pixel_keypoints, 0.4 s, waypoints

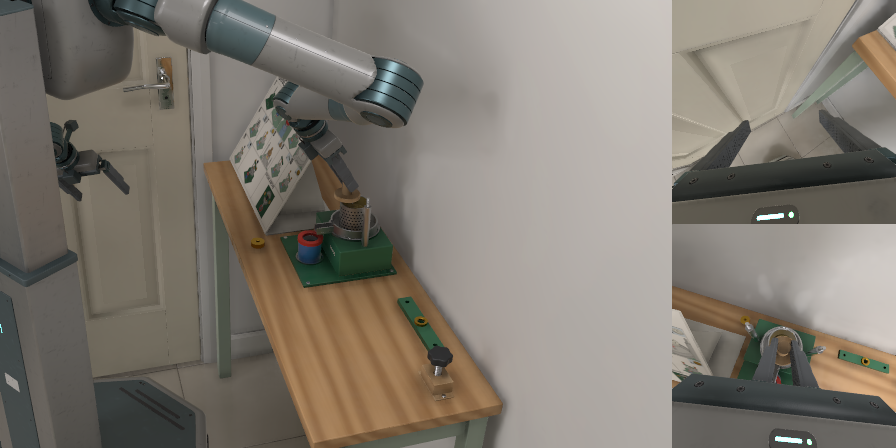R 28 -95 1814, 44 61 66, 46 48 -75, 23. L -624 -85 2144, 25 45 86, 97 -12 -22, 128. Base. Camera 1059, 5 -85 -52

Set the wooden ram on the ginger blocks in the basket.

R496387507515434506523444508 L243417500 B500500500
